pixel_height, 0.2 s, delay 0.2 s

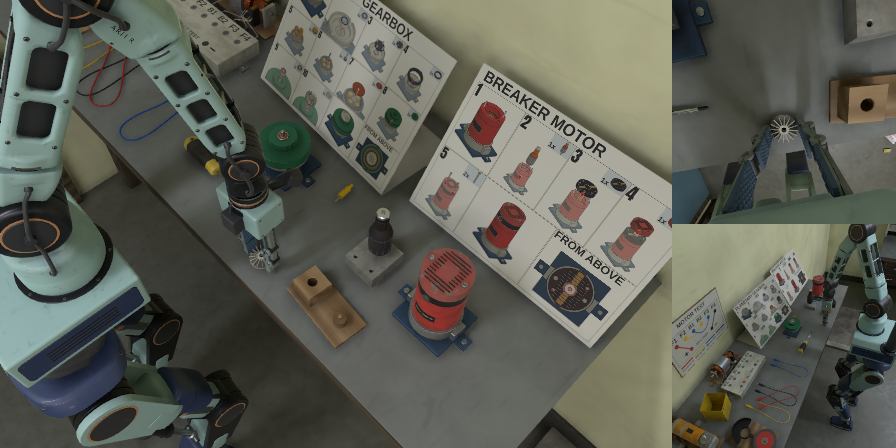R -139 976 582, 0 100 0, 73 0 -68, 44. Base. Camera 1005, 0 84 55, 100 0 0

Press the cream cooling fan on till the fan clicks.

R260218088500500500491 B500500500
